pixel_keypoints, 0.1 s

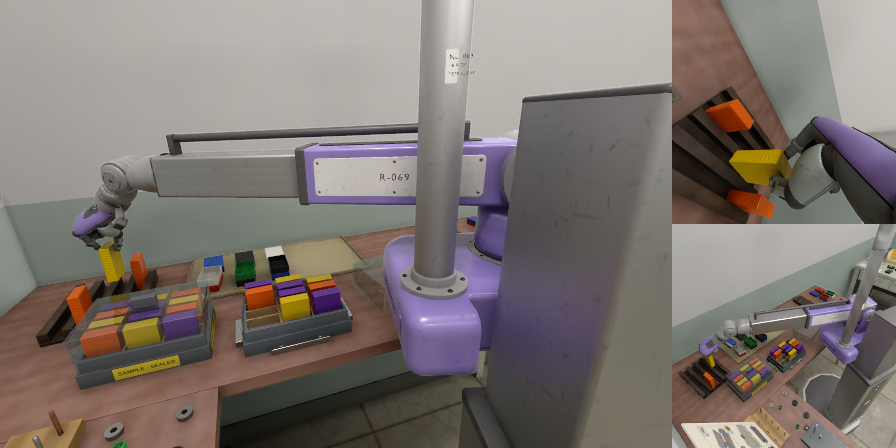R -551 58 763, -8 67 74, -97 12 -22, 2, tips 15 30 122, 16 63 122, 7 32 74, -8 28 67, -16 30 58. Base. Camera 441, -5 -94 -33

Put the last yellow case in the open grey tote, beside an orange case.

R255474463289527466282527472t501513496i501490498m500500497r500500497l500501499 B500500500
